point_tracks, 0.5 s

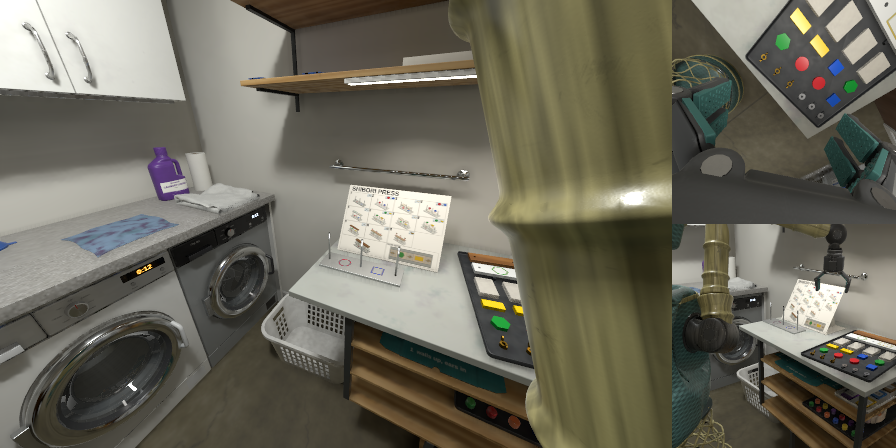R 514 29 429, 0 90 43, 98 -7 16, 112. Base. Camera 539, 0 -91 -43
0: (639.8, 175.6, 0.378)
1: (575.5, 241.0, 0.418)
2: (629.8, 235.1, 0.440)
base: (0.000, 0.000, 0.000)

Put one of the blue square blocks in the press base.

0: (638.7, 175.9, 0.379)
1: (574.7, 241.1, 0.419)
2: (629.0, 235.1, 0.441)
base: (0.055, -0.006, -0.242)
